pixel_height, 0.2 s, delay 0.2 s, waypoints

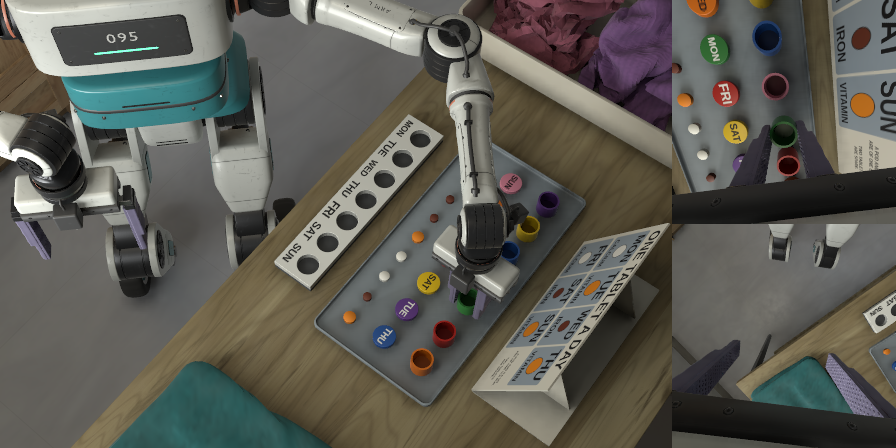R -387 1280 677, 0 100 0, 99 0 11, 128. L 172 1517 683, 0 100 0, 78 0 -63, 36. Base. Camera 1562, -3 88 48, 100 3 0

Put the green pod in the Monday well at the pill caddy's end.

R093242282 L455249069501500501464 B500500500
